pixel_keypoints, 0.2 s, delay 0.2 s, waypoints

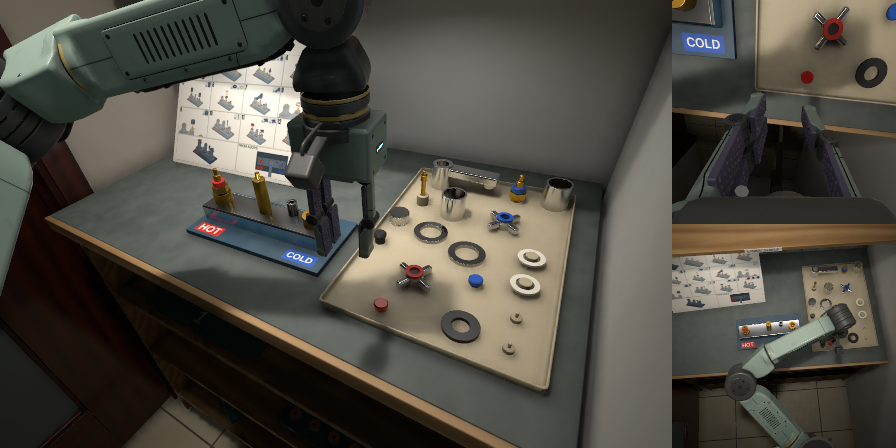R 13 16 437, 8 80 59, 91 19 -38, 35. Base. Camera 403, -9 -80 -59

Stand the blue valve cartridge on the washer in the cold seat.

R558414385534553409582573399 B501500500
